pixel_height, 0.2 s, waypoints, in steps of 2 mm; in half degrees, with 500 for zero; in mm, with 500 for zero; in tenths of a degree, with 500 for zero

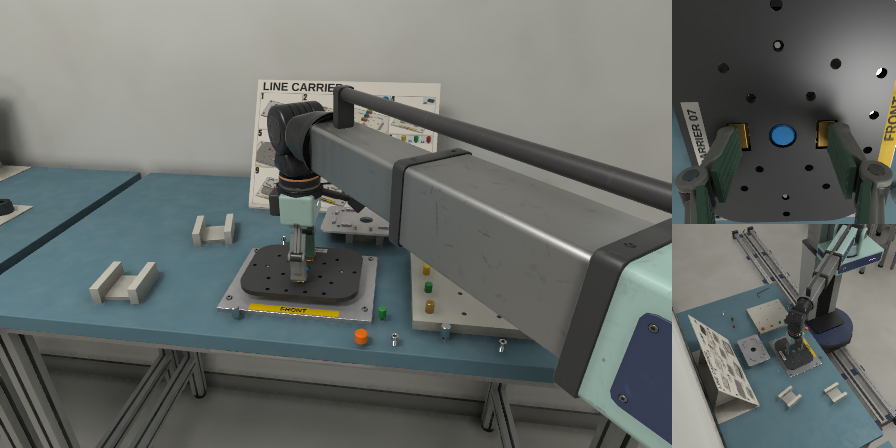R -55 388 610, 0 100 0, -13 0 -99, 63. Base. Camera 1279, 0 46 89, 100 0 0

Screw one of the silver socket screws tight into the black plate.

R303261445500500500501 B500500500
